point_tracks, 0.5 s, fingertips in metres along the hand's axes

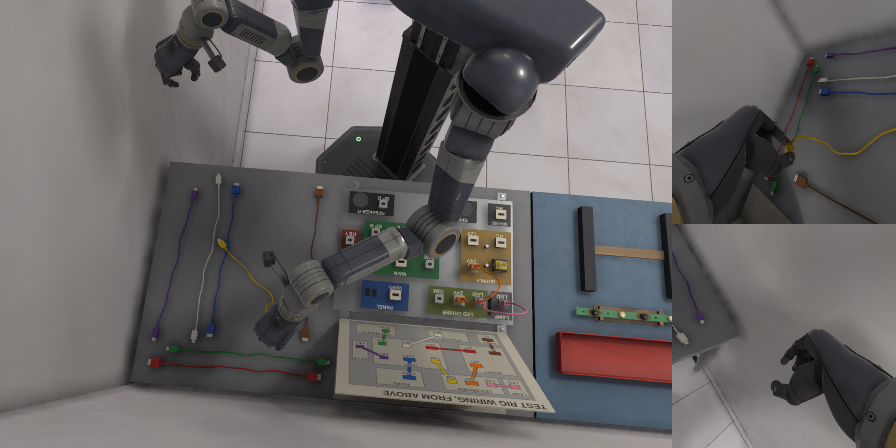R -360 -342 1106, -5 16 99, -92 37 -11, 17, tips 15 25 124, 15 69 125, 7 44 74, -10 40 66, -22 39 59. L -136 231 1059, 2 27 96, 74 -66 17, 3, tips 15 -33 124, 16 -57 126, 7 -45 63, -10 -43 56, -22 -42 51. Base. Camera 1206, 1 -24 -97
0: (168.3, 52.9, 0.988)
1: (190.8, 76.7, 1.108)
2: (175.9, 81.9, 1.104)
3 thumb: (0.015, 0.025, 0.124)
4 index: (0.015, 0.069, 0.125)
5 middle: (0.007, 0.044, 0.074)
6 ring: (-0.010, 0.040, 0.066)
7 little: (-0.022, 0.039, 0.059)
10: (266.6, 321.1, 0.943)
11: (278.9, 320.9, 1.061)
12: (271.1, 328.0, 1.057)
13 thumb: (0.015, -0.033, 0.124)
14 index: (0.016, -0.057, 0.126)
15 middle: (0.007, -0.045, 0.063)
16 ring: (-0.010, -0.043, 0.056)
17 little: (-0.022, -0.042, 0.051)
base: (0.000, 0.000, 0.000)

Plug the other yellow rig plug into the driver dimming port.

0: (186.7, 119.5, 1.000)
1: (201.1, 127.7, 1.121)
2: (186.9, 134.3, 1.115)
5 middle: (0.006, 0.044, 0.074)
6 ring: (-0.010, 0.041, 0.066)
7 little: (-0.022, 0.040, 0.059)
10: (265.3, 320.8, 0.942)
11: (274.4, 317.9, 1.061)
12: (267.7, 324.0, 1.058)
13 thumb: (0.016, -0.043, 0.121)
14 index: (0.018, -0.047, 0.123)
16 ring: (-0.010, -0.043, 0.057)
17 little: (-0.021, -0.042, 0.050)
base: (0.000, 0.000, 0.001)
